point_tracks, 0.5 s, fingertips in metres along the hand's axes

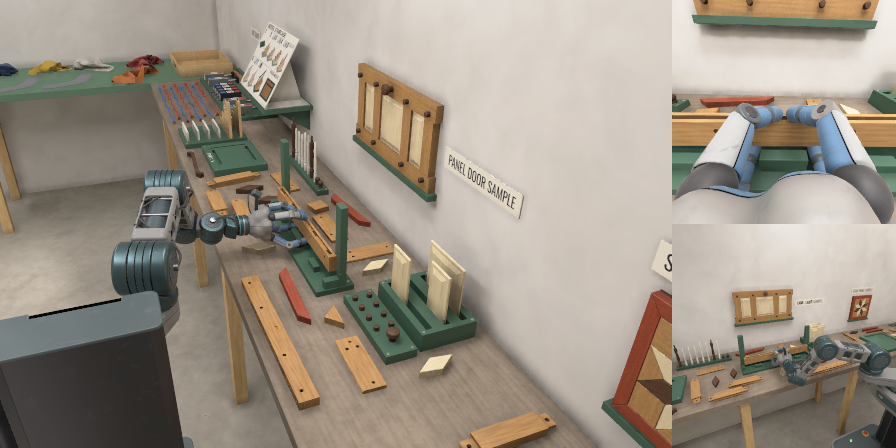R -107 -13 1655, 92 -10 37, 21 94 -27, 62, tips 0 -15 160, 17 0 157, 0 65 159, -64 0 159. Base. Camera 888, 2 -87 -49
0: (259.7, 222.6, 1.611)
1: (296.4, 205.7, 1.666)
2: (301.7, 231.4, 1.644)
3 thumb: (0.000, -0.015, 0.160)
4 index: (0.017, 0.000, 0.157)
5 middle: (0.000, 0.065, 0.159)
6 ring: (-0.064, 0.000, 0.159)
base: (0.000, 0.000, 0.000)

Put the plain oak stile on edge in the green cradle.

0: (259.7, 225.4, 1.618)
1: (296.7, 210.8, 1.671)
2: (301.0, 231.8, 1.653)
3 thumb: (0.000, 0.006, 0.149)
4 index: (0.003, 0.000, 0.150)
5 middle: (0.000, 0.043, 0.158)
6 ring: (-0.044, 0.000, 0.158)
base: (0.000, 0.000, -0.001)
